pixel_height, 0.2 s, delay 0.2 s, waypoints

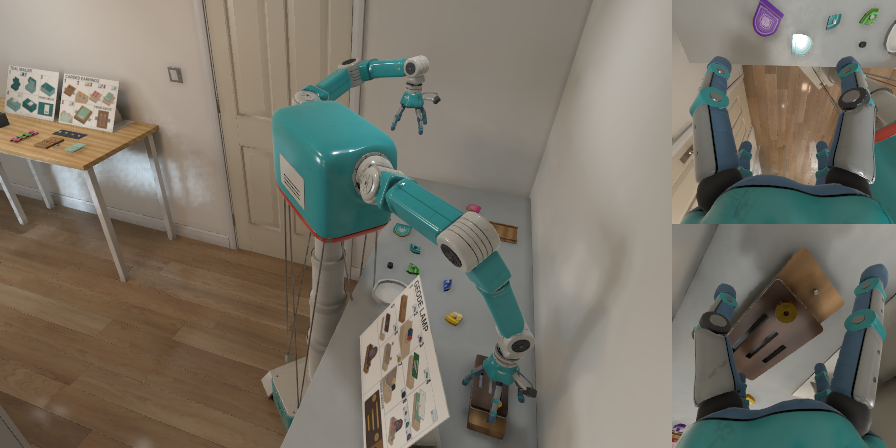R 424 975 667, 0 100 0, -94 0 34, 125, tips 0 -69 125, 89 0 114, 0 69 125, -85 0 117. L 290 619 1557, 0 100 0, 45 0 -89, 126, tips 0 73 123, 73 0 123, 0 -73 123, -73 0 123. Base. Camera 1058, 1 57 82, 100 -2 0

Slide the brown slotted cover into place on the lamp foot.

R492390080500502500495t500506499i507500495m500495499r489500492 L409124438500500500500 B500500500
